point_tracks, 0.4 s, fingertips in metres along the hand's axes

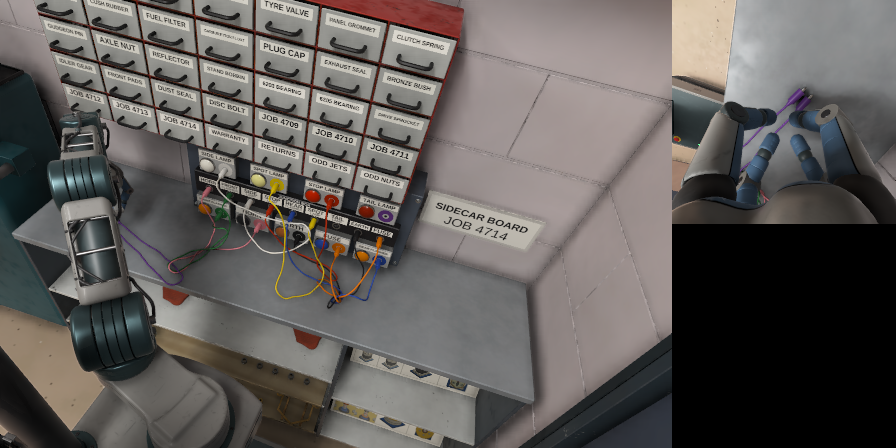R -615 -38 1151, -15 70 70, 66 -46 60, 34, tips 0 -27 157, 22 0 157, 0 26 157, -22 0 158. Base. Camera 1644, 14 -70 -70
0: (98.5, 174.9, 1.067)
1: (99.5, 213.7, 1.135)
2: (118.9, 204.9, 1.168)
3 thumb: (0.000, -0.027, 0.157)
4 index: (0.022, 0.000, 0.157)
5 middle: (0.000, 0.026, 0.157)
6 ring: (-0.022, 0.000, 0.158)
base: (0.000, 0.000, 0.000)

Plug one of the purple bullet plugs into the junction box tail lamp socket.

0: (93.8, 175.0, 1.081)
1: (96.9, 212.5, 1.152)
2: (112.6, 205.3, 1.179)
3 thumb: (0.000, -0.023, 0.157)
4 index: (0.124, 0.000, 0.137)
5 middle: (0.000, 0.021, 0.157)
6 ring: (-0.124, 0.000, 0.138)
